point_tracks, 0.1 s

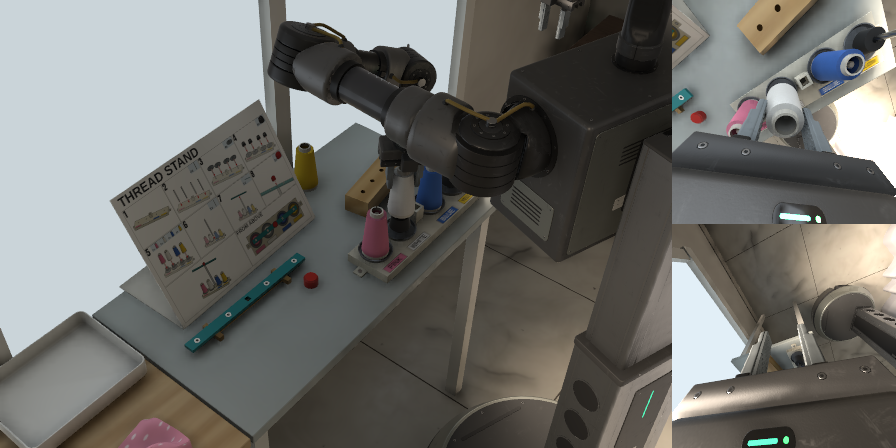R 491 -444 1932, 0 73 68, 65 51 -56, 38. L 141 -91 1784, -2 61 79, 99 -7 8, 46. Camera 1309, 0 -74 -68
0: (560.3, -21.3, 1.851)
1: (540.8, 22.9, 1.948)
2: (561.1, 32.8, 1.916)
10: (407.1, 140.6, 1.688)
11: (417.8, 178.9, 1.786)
12: (386.5, 180.9, 1.781)

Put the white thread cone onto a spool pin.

0: (560.5, -21.7, 1.850)
1: (540.9, 22.5, 1.948)
2: (561.3, 32.4, 1.915)
10: (406.4, 151.2, 1.706)
11: (414.7, 188.4, 1.804)
12: (388.3, 190.2, 1.799)
